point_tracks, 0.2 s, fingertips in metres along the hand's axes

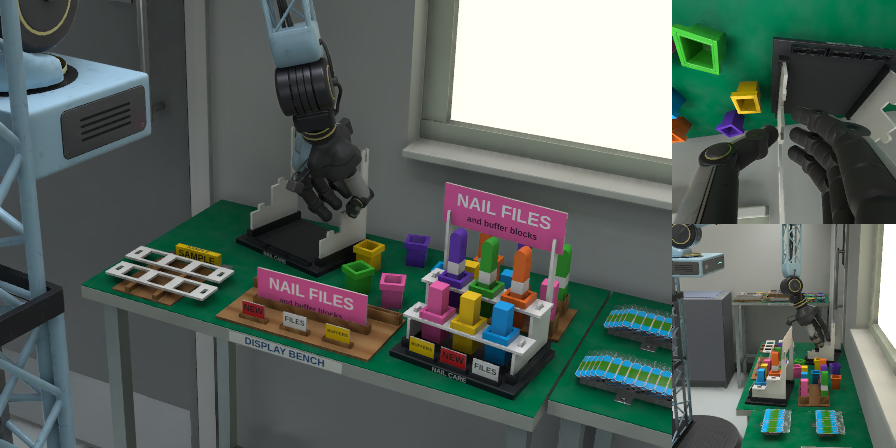R 13 -37 1834, 22 64 74, -77 -35 53, 14, tips 0 -20 176, 30 18 178, 0 18 178, -30 17 178. Camera 1605, 2 -91 -41
0: (327.0, 154.6, 1.746)
1: (349.8, 204.9, 1.825)
2: (334.8, 198.4, 1.843)
3 thumb: (0.000, -0.020, 0.176)
4 index: (0.030, 0.018, 0.178)
5 middle: (0.000, 0.018, 0.178)
6 ring: (-0.030, 0.017, 0.178)

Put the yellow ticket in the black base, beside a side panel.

0: (327.0, 154.7, 1.746)
1: (355.9, 207.6, 1.818)
2: (328.9, 196.0, 1.850)
3 thumb: (0.000, -0.040, 0.183)
4 index: (0.030, 0.040, 0.183)
5 middle: (0.000, 0.039, 0.184)
6 ring: (-0.030, 0.045, 0.184)
